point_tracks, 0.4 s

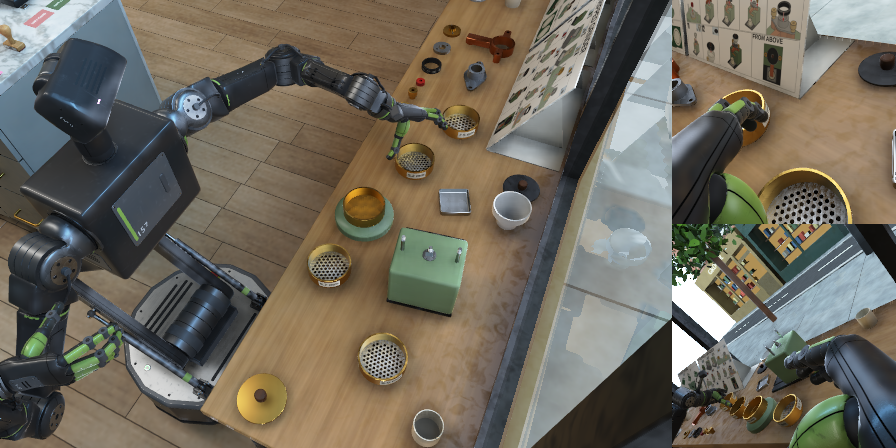R -411 157 883, 41 -68 61, 91 27 -31, 96, tips 15 -12 123, 21 106 124, 4 106 125, -13 107 122, -28 104 102. L 206 -196 1352, 27 74 61, -84 49 -23, 96, tips 15 36 106, 21 -129 107, 4 -130 108, -13 -130 104, -30 -122 87. Base. Camera 1085, -5 -57 -82
0: (28.4, 381.4, 0.809)
1: (57.2, 307.6, 0.901)
2: (111.6, 330.4, 0.865)
3: (0.015, -0.012, 0.123)
4: (0.021, 0.106, 0.124)
5: (0.004, 0.106, 0.125)
6: (-0.013, 0.107, 0.122)
7: (-0.028, 0.104, 0.102)
10: (408.4, 102.6, 1.278)
11: (398.3, 155.4, 1.338)
12: (435.5, 134.2, 1.365)
13: (0.015, 0.036, 0.106)
14: (0.021, -0.129, 0.107)
15: (0.004, -0.130, 0.108)
16: (-0.013, -0.130, 0.104)
17: (-0.030, -0.122, 0.087)
base: (0.000, 0.000, 0.000)

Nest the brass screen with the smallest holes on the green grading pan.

0: (28.5, 381.4, 0.809)
1: (57.4, 307.5, 0.901)
2: (111.7, 330.3, 0.865)
10: (406.8, 113.7, 1.308)
11: (397.0, 164.9, 1.368)
12: (433.3, 143.9, 1.395)
13: (0.015, 0.024, 0.116)
14: (0.021, -0.120, 0.116)
15: (0.004, -0.121, 0.116)
16: (-0.013, -0.117, 0.115)
17: (-0.028, -0.115, 0.094)
